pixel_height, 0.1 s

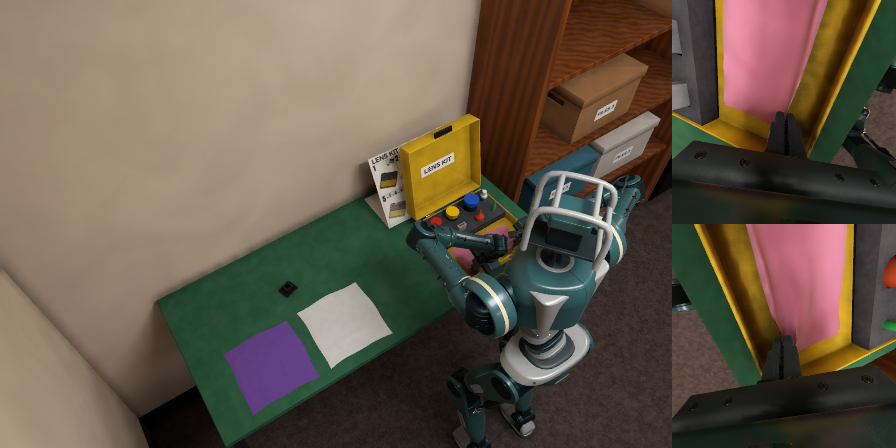R 575 1735 1318, -18 94 30, -48 -34 80, 2. L 400 1735 1215, -20 94 29, 49 35 -80, 2. Base. Camera 1764, -5 77 64, 100 7 0

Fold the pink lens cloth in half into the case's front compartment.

R517241028500500500518 L474265028500500500518 B500500500
